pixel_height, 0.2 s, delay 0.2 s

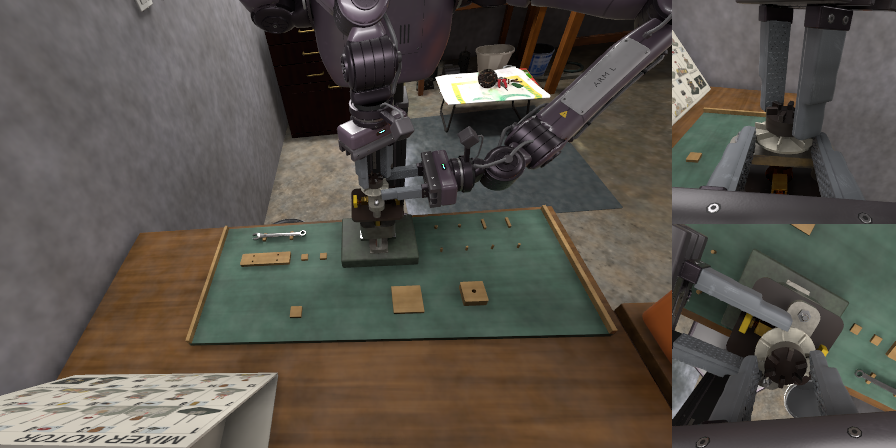R 23 403 482, 0 100 0, -85 0 -52, 41. L 46 426 480, -100 8 3, 3 0 100, 45. Base. Camera 623, -9 74 67, 99 13 0

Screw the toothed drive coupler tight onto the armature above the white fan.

R373175222500406500500 L385184197500500500499 B500500500
